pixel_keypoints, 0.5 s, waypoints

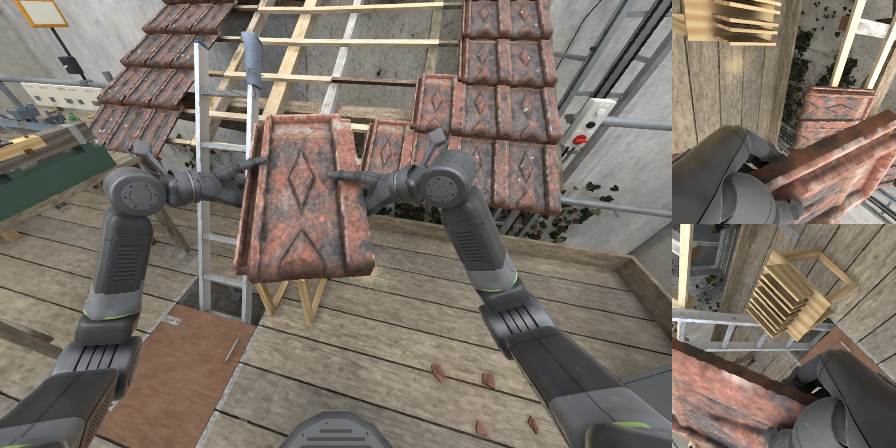R 1 -92 481, -93 -29 22, 7 44 90, 26, tips 15 31 126, 22 72 129, 3 71 128, -14 70 124, -28 69 109. L -164 -128 496, 83 -52 20, 0 -36 -93, 25, tips 16 -33 126, 21 -73 128, 3 -72 129, -14 -69 123, -28 -68 109. Base. Head 0 40. Camera 1398, 0 -74 -67

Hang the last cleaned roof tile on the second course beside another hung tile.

R554455492499425507499439479t500525492i499487498m501491497r501490498l502492499 L373452494421404507426416480t500477492i500515497m501514496r502511498l500500500 B520496495 E500500
